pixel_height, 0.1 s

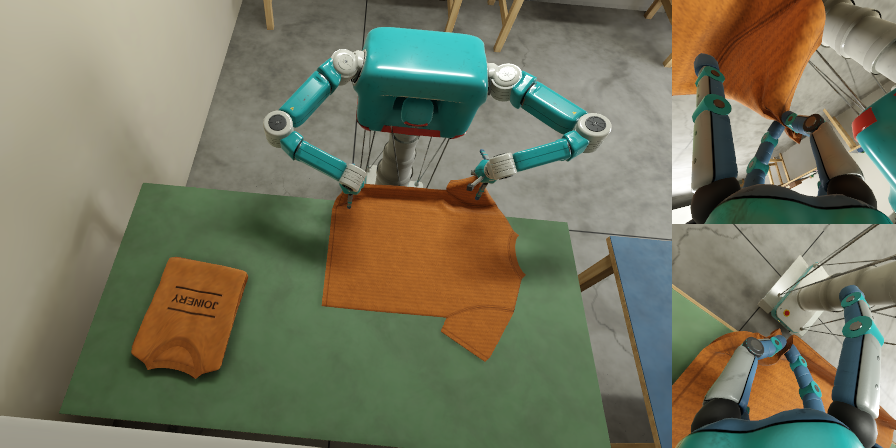R 99 1288 841, 4 90 44, 100 0 -9, 0, tips 0 -6 123, 75 0 122, 0 8 124, -75 0 122. L 553 1222 857, 4 88 47, -100 -1 9, 1, tips 0 6 124, 83 0 119, 0 -8 124, -83 0 119. Base. Camera 1353, 3 88 47, 100 -3 0

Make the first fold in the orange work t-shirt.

R350186067505500501499t500532472i501500500m500459454 L480178136504500500499t500467470i502500499m500543453r500500500 B500500500
